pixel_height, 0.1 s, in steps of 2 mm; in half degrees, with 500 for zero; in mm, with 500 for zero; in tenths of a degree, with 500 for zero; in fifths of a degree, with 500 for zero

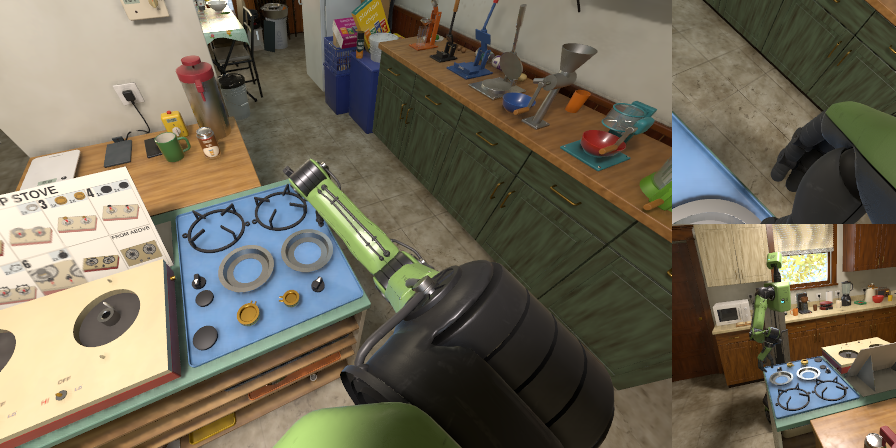R -23 607 525, -18 98 -6, 76 18 62, 31, tips 15 24 124, 24 70 125, 7 70 125, -10 40 66. Base. Head -45 50. Camera 1572, 0 77 64, 100 0 0

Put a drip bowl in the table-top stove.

R326224470493505500501t500499500i500500501m500500501r500500500 B500500500
